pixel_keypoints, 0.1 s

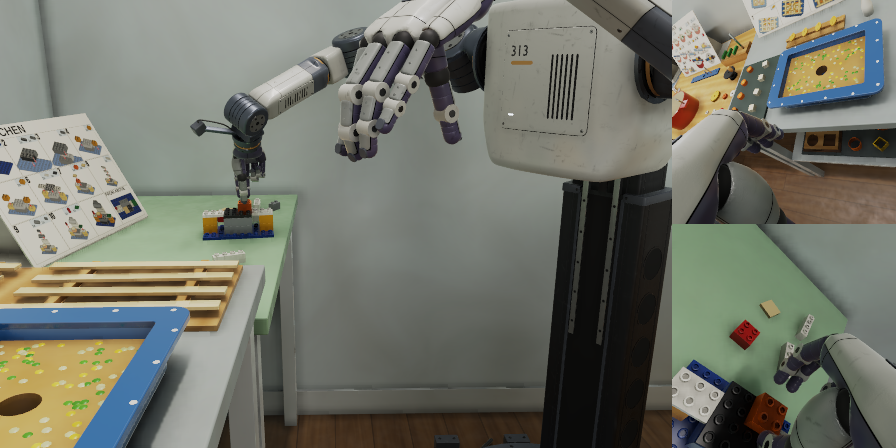R -216 -68 1406, 2 96 27, -16 -26 95, 45, tips 15 16 124, 24 76 125, 6 76 125, -10 40 61, -21 40 55. L 59 -76 521, 1 96 27, 82 -16 55, 96, tips 15 12 123, 21 -106 124, 4 -106 125, -13 -107 122, -28 -104 102. Base. Camera 1150, -1 -96 -26

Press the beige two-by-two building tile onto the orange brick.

R403372506406452509406444504t500501500i500500500m500500500r500500502l500500502 L570150500
